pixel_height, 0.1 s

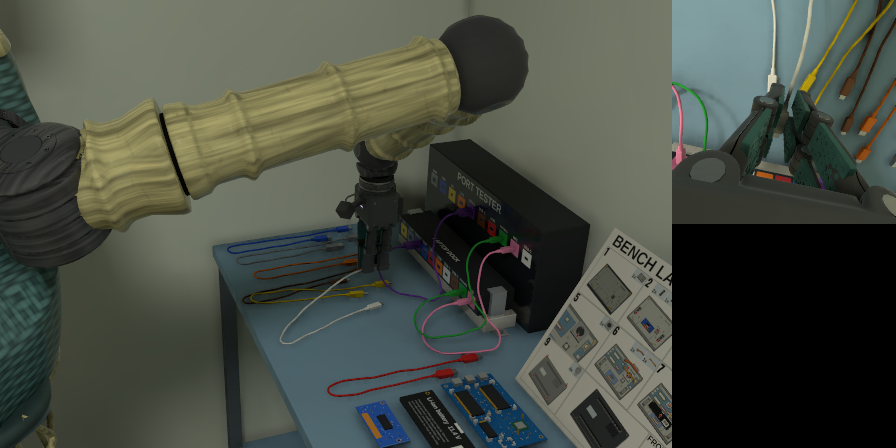R 82 767 1373, 0 100 0, -35 0 94, 12. Base. Camera 862, 1 45 89, 100 -2 0

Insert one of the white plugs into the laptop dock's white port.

R398258104500500500488 B500500500
